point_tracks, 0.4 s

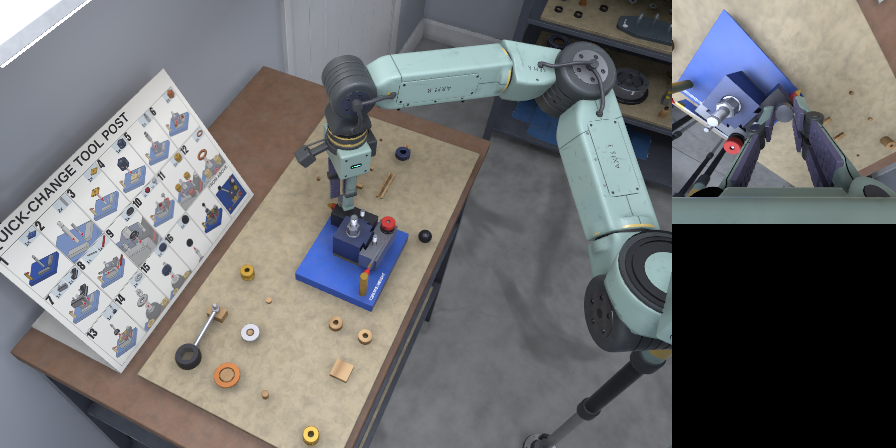R 16 -52 1029, -1 59 81, -35 -76 55, 23. Base. Camera 906, 1 -60 -80
0: (345.6, 146.9, 0.932)
1: (348.1, 202.7, 1.017)
2: (339.5, 185.1, 1.041)
base: (0.000, 0.000, 0.000)

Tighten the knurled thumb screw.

0: (344.8, 146.2, 0.932)
1: (338.3, 200.1, 1.019)
2: (348.1, 187.2, 1.037)
